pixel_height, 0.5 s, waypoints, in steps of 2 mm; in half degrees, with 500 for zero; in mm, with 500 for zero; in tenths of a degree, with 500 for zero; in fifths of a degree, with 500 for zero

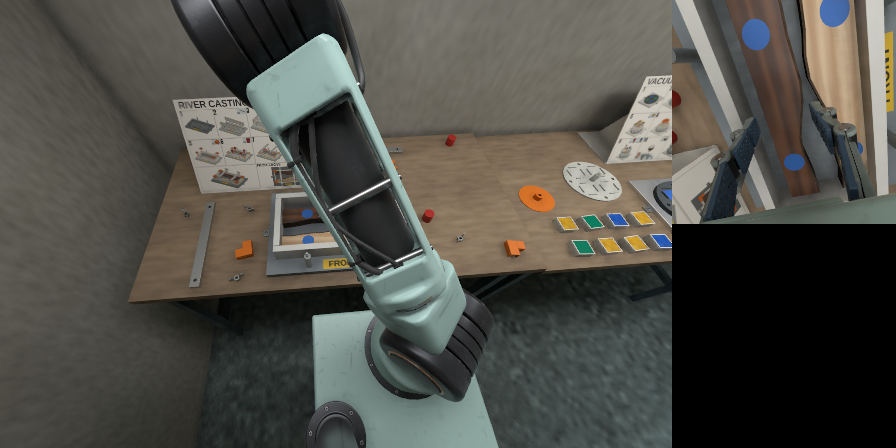R 3 616 455, 1 100 2, 9 2 -100, 69. Base. Head -5 58. Camera 1553, 0 85 53, 100 0 0

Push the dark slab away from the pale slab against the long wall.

R335199469500500500547 B500500500
